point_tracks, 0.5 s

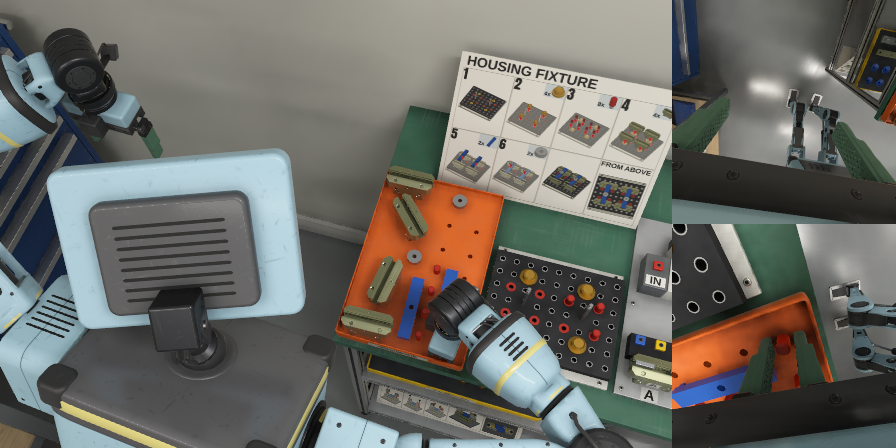R 213 227 1277, 8 44 89, -42 83 -37, 22. L -361 -141 1152, 8 45 89, 93 28 -22, 110. Base. Camera 1294, -8 -45 -89
0: (451.6, 322.5, 1.170)
1: (450.9, 332.3, 1.285)
2: (442.9, 352.2, 1.269)
10: (96.9, 97.7, 1.045)
11: (157.8, 150.1, 1.137)
12: (92.3, 131.3, 1.166)
base: (0.000, 0.000, 0.000)

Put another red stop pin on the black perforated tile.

0: (451.4, 322.8, 1.171)
1: (448.9, 337.2, 1.282)
2: (444.7, 347.6, 1.274)
10: (96.8, 97.7, 1.045)
11: (157.7, 150.2, 1.137)
12: (92.2, 131.4, 1.166)
